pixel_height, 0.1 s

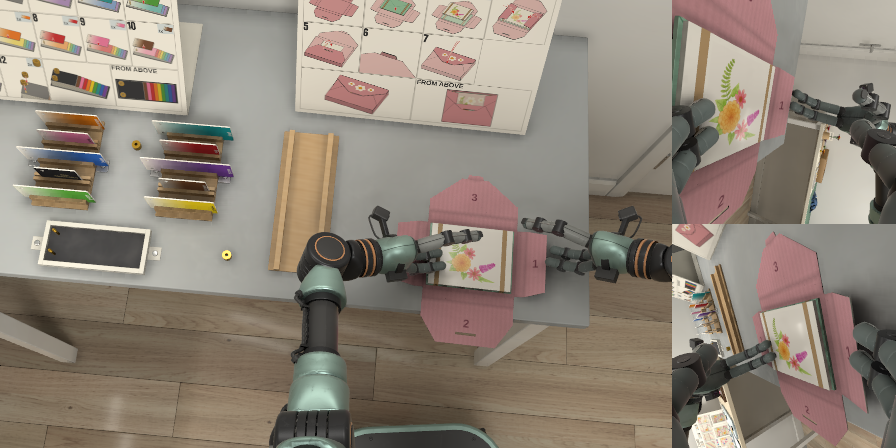R 346 1226 355, -74 58 34, 53 82 -23, 101, tips 0 -60 145, 12 59 146, -12 59 147. L 198 1233 345, 90 38 20, 37 -93 8, 101, tips 0 60 145, 12 -59 147, -12 -58 147. Base. Camera 1308, 0 95 30, 100 0 0

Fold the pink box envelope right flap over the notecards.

R540238093500500501498t500500500i500500500m500496501 L452249072500500500506t500500500i500494499m500493499 B500500500
